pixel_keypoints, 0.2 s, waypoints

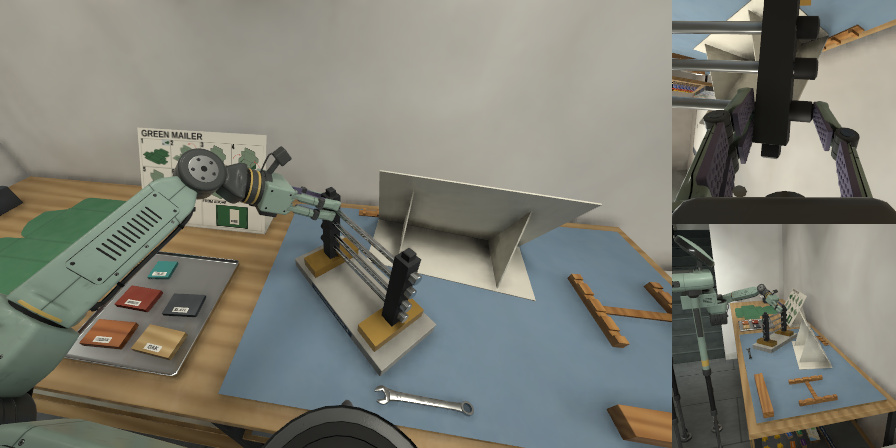R -29 -47 562, 78 13 61, -47 -52 71, 54. Base. Camera 562, 0 -75 -66

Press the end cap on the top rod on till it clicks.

R440451508497479514483458504 B500500500
